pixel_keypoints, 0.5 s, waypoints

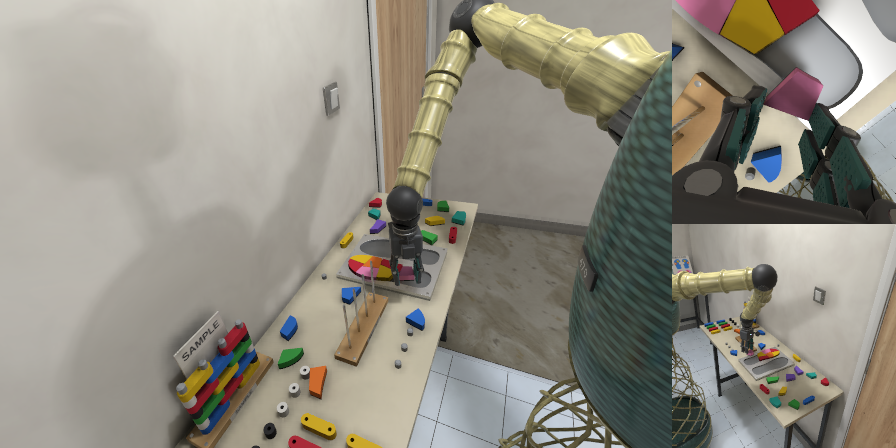R 199 141 955, 13 83 54, 99 -11 -7, 46. Base. Camera 730, -12 -84 -53

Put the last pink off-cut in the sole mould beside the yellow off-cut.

R566511549557560549578560542 B500500500
